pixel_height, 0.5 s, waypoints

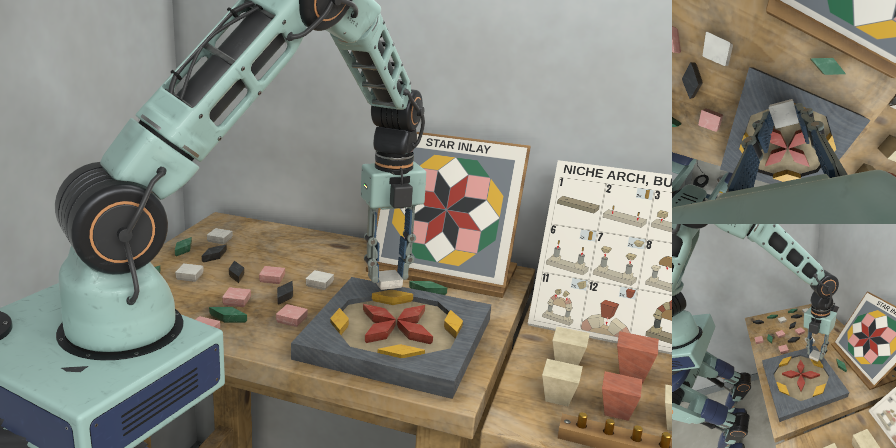R 103 567 1215, 0 100 0, 96 0 27, 40. Base. Camera 652, 1 37 93, 100 -2 0

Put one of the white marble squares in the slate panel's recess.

R410278078499487500497 B500500500
